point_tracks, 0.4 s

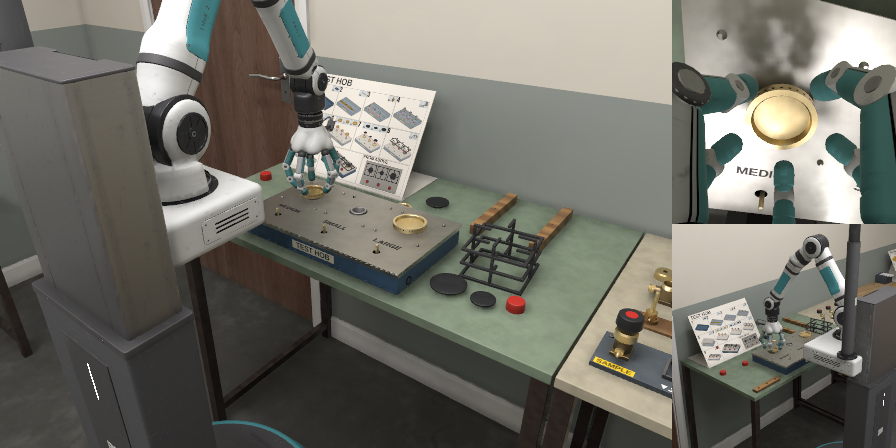R -55 -102 1338, 3 88 47, 15 46 -88, 70, tips 0 -43 146, 41 -13 146, 25 35 147, -25 34 147, -41 -13 147. Base. Camera 632, -3 -88 -47
0: (310.3, 135.1, 1.281)
1: (310.7, 174.8, 1.377)
2: (314.8, 189.1, 1.298)
3: (0.000, -0.043, 0.146)
4: (0.041, -0.013, 0.146)
5: (0.025, 0.035, 0.147)
6: (-0.025, 0.034, 0.147)
7: (-0.041, -0.013, 0.147)
base: (0.000, 0.000, 0.000)

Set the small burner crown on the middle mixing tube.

0: (338.2, 129.6, 1.278)
1: (334.7, 170.3, 1.371)
2: (344.4, 183.2, 1.297)
3: (0.000, -0.041, 0.147)
4: (0.039, -0.012, 0.147)
5: (0.024, 0.033, 0.147)
7: (-0.040, -0.013, 0.147)
